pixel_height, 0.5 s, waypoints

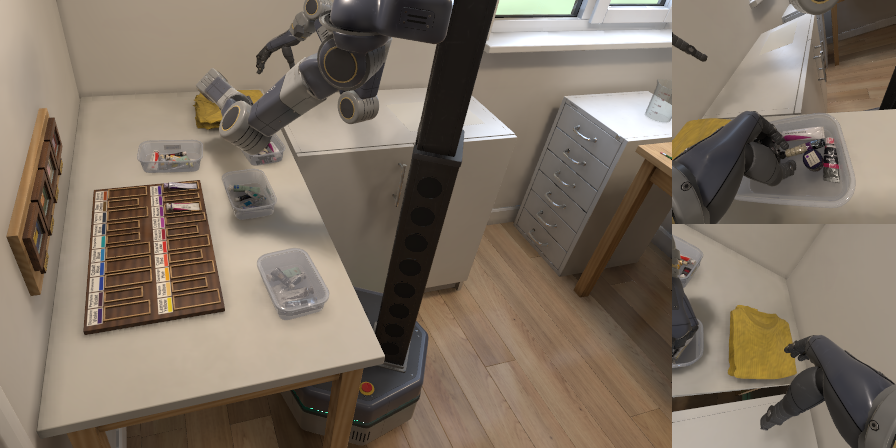R -123 651 1535, 0 100 0, -97 0 23, 96, tips 15 -12 123, 21 106 124, 4 106 125, -13 107 122, -28 104 102. L -151 787 1319, 16 98 -14, -66 0 -75, 9, tips 15 -29 124, 15 -63 126, 6 -43 74, -10 -40 66, -21 -39 60. Base. Camera 804, 6 63 78, 100 -9 0

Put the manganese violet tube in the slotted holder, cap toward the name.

R277072153 L260145016500500500491t500494500i501508500m500500500r500500500l500500500 B500500500
